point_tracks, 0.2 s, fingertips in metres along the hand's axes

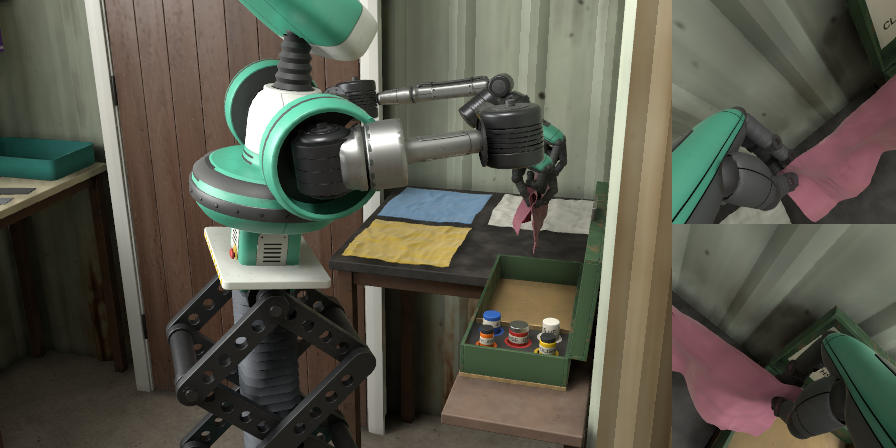R 399 -46 1624, 7 94 33, 97 2 -26, 0, tips 14 39 122, 24 49 125, 6 54 122, -10 42 56, -22 42 51. L 466 -109 1789, 7 94 34, -90 -9 43, 0, tips 15 -38 124, 25 -51 126, 3 -53 125, -10 -43 56, -22 -42 51. Base. Camera 1487, -3 -94 -34
0: (533.3, 142.2, 1.584)
1: (527.6, 200.1, 1.626)
2: (537.8, 200.2, 1.621)
3 thumb: (0.014, 0.039, 0.122)
4 index: (0.024, 0.049, 0.125)
5 middle: (0.006, 0.054, 0.122)
6 ring: (-0.010, 0.042, 0.056)
7 little: (-0.022, 0.042, 0.051)
10: (545.6, 120.8, 1.749)
11: (540.0, 173.5, 1.794)
12: (549.0, 174.1, 1.785)
13 thumb: (0.015, -0.038, 0.124)
14 index: (0.025, -0.051, 0.126)
15 middle: (0.003, -0.053, 0.125)
16 ring: (-0.010, -0.043, 0.056)
17 little: (-0.022, -0.042, 0.051)
base: (0.000, 0.000, 0.000)

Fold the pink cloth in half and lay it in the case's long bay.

0: (531.3, 146.4, 1.557)
1: (526.6, 205.2, 1.599)
2: (537.0, 205.2, 1.594)
3 thumb: (0.018, 0.063, 0.111)
4 index: (0.018, 0.032, 0.117)
5 middle: (0.006, 0.047, 0.119)
6 ring: (-0.010, 0.043, 0.056)
7 little: (-0.021, 0.041, 0.051)
10: (543.9, 123.9, 1.723)
11: (539.1, 177.5, 1.767)
12: (548.6, 178.0, 1.758)
13 thumb: (0.019, -0.069, 0.109)
14 index: (0.019, -0.033, 0.118)
15 middle: (0.005, -0.039, 0.117)
16 ring: (-0.011, -0.042, 0.056)
17 little: (-0.021, -0.041, 0.051)
